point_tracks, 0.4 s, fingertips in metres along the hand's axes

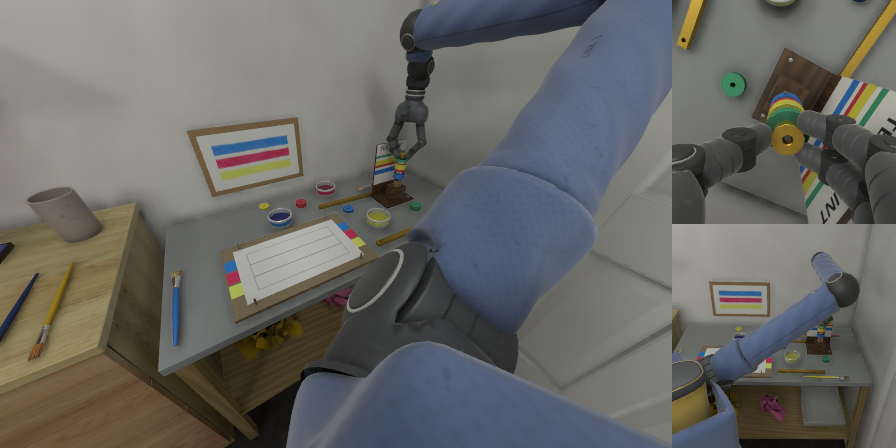R 254 -267 838, -1 79 61, -80 -37 47, 18, tips 0 -21 176, 15 20 177, -15 20 178. Base. Head -63 37. Camera 504, 0 -79 -61
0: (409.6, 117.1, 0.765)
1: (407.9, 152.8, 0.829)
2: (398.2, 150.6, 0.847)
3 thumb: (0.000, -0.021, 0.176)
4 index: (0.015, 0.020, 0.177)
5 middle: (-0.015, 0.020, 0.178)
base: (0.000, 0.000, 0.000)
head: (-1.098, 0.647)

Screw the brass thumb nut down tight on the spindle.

0: (409.2, 117.0, 0.765)
1: (403.9, 152.8, 0.828)
2: (401.0, 150.6, 0.847)
3 thumb: (0.000, -0.013, 0.173)
4 index: (0.015, 0.015, 0.176)
5 middle: (-0.015, 0.013, 0.175)
